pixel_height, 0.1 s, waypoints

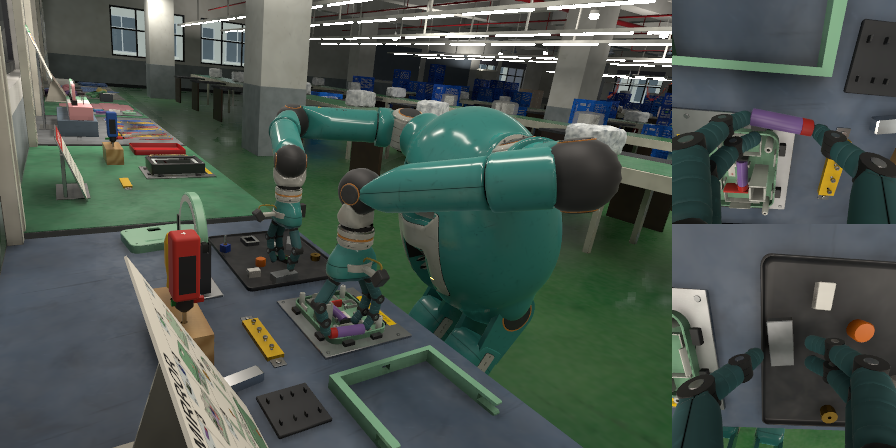R -82 427 992, 0 100 0, -59 0 80, 41, tips 0 -30 145, 12 29 147, -12 29 147. L 52 406 692, -1 100 0, -84 -1 -54, 56, tips 0 37 146, 12 -40 147, -12 -31 146. Base. Camera 483, 3 31 95, 100 -9 0

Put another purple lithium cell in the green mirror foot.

R283258057500500500501t500499500i500500500m500500500 L350315080500528499485t500495499i500508499m500499500 B500500500
